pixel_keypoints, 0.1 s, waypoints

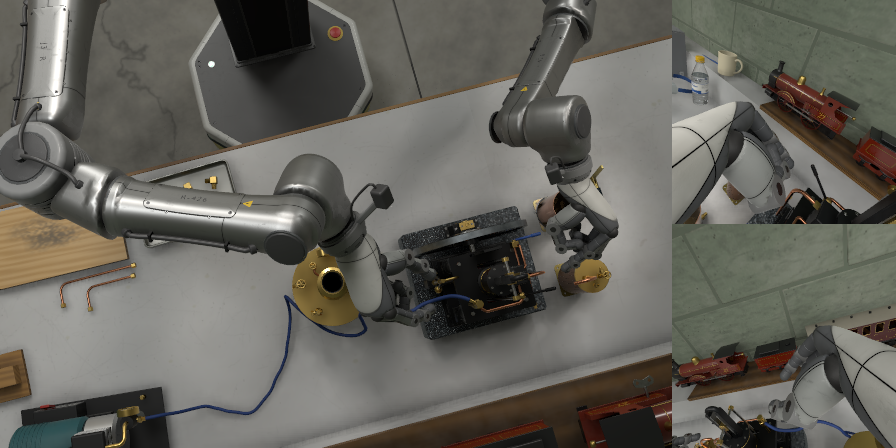R 126 94 921, 76 12 63, -6 99 -12, 17, tips 15 27 134, 16 74 135, 7 47 80, -11 44 71. L 367 63 1064, -28 81 51, -94 -34 3, 0, tips 23 -48 86, 19 -52 134, 7 -47 80, -11 -43 72. Camera 1322, 0 -12 -99

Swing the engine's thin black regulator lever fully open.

R500581485567573486566608487t500500500i501500500m500500500r500500499 L751492520711580518723586518t500500500i500500501m500500500r500500500
